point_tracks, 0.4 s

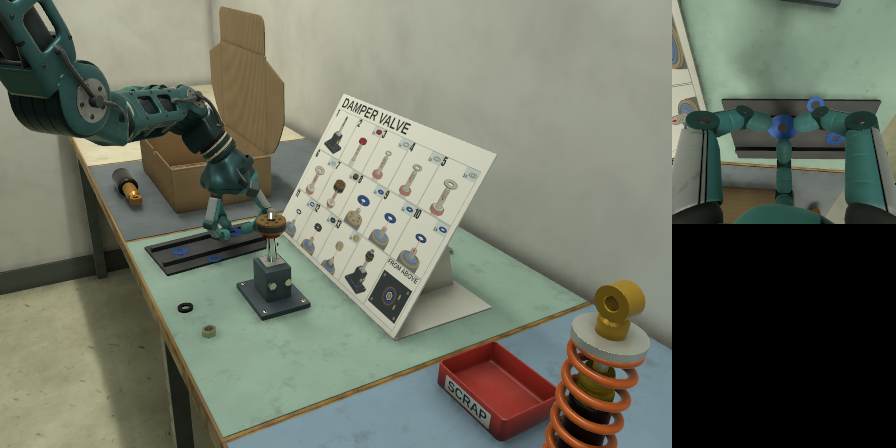R -191 19 1040, -2 90 43, -99 2 -10, 28, tips 0 -24 136, 18 11 136, -19 11 136. Base. Camera 501, 3 -91 -42
0: (227.7, 171.9, 0.989)
1: (244.5, 233.1, 1.043)
2: (218.1, 233.7, 1.038)
3: (0.000, -0.024, 0.136)
4: (0.018, 0.011, 0.136)
5: (-0.019, 0.011, 0.136)
base: (0.000, 0.000, 0.000)

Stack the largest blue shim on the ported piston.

0: (241.7, 150.7, 0.905)
1: (254.8, 218.3, 0.959)
2: (234.9, 219.0, 0.954)
3: (0.000, -0.022, 0.135)
4: (0.014, 0.008, 0.134)
5: (-0.016, 0.009, 0.134)
